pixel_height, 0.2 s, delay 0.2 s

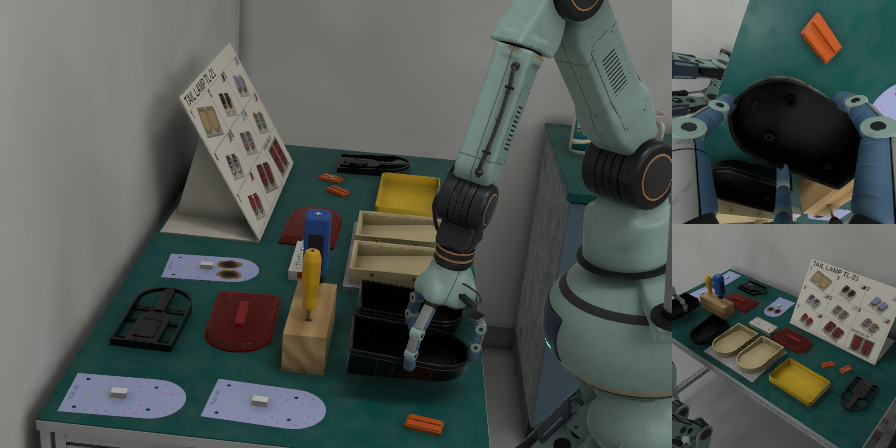R 202 792 1337, -11 99 0, -99 -11 8, 121, tips 0 -67 148, 62 33 147, -60 33 147. Base. Camera 871, 3 40 91, 100 -6 0

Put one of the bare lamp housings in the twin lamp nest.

R430300109500500497485t500542497i437468485m561470486 B500500500
